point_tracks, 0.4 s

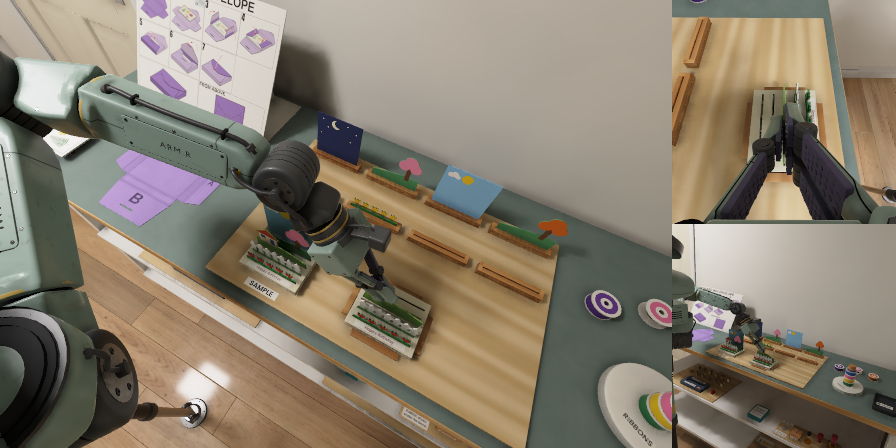R 77 108 508, 56 68 47, -47 73 -49, 1. Base. Camera 583, 6 -53 -84
0: (342.1, 241.0, 0.451)
1: (385.4, 284.1, 0.513)
2: (380.2, 295.1, 0.502)
base: (0.000, 0.000, 0.000)

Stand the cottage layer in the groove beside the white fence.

0: (342.3, 245.0, 0.459)
1: (384.8, 287.3, 0.520)
2: (380.0, 297.5, 0.511)
